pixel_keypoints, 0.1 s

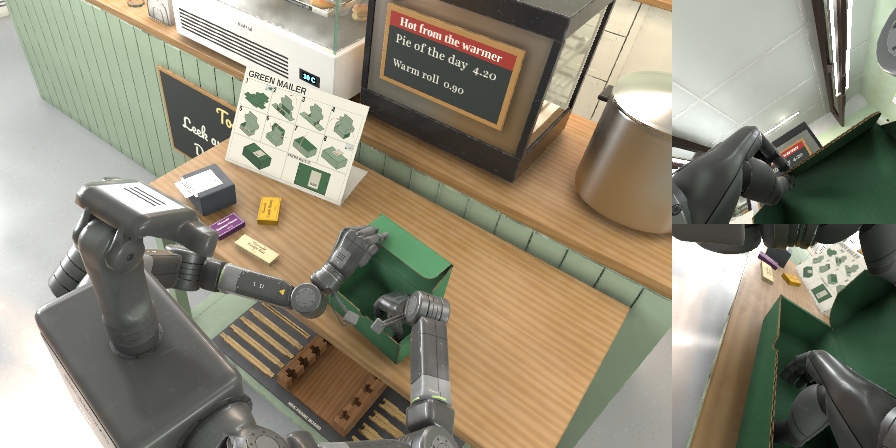R 122 249 1303, -4 71 70, -39 -66 64, 59, tips 15 9 124, 20 82 125, 4 83 125, -13 84 122, -27 86 109. L 107 29 1232, 71 -33 62, -16 78 60, 0, tips 15 -36 124, 17 -49 125, 6 -45 63, -10 -43 56, -22 -42 51. Base. Camera 1896, 5 -72 -70

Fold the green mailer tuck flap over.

R555614505556677506542643503t500501500i500500500m500500500r500500500l500500500 L510550505544529508547515505t500501499i500498500m500500500r500500500l500500500 B500500500
